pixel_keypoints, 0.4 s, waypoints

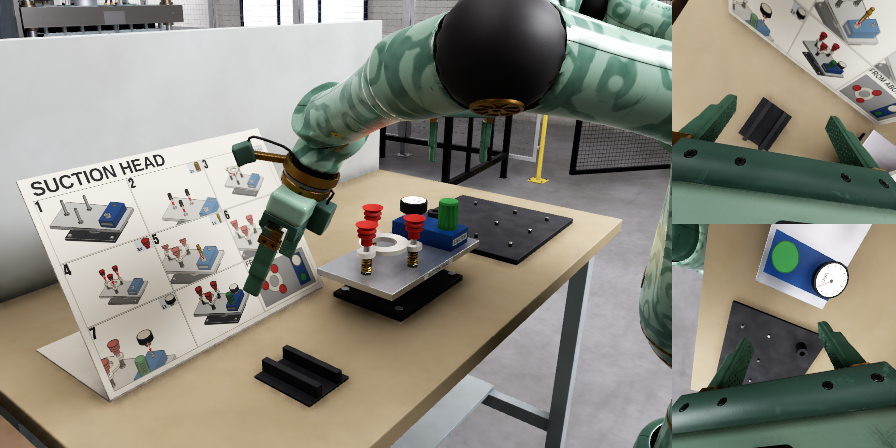R 224 -127 1122, 0 94 35, -100 -3 5, 80. L -83 54 797, -37 82 43, 28 -34 90, 110. Base. Camera 482, 0 -94 -35

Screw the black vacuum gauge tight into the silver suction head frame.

R649284513670382517618383507 L468444500 B500500500
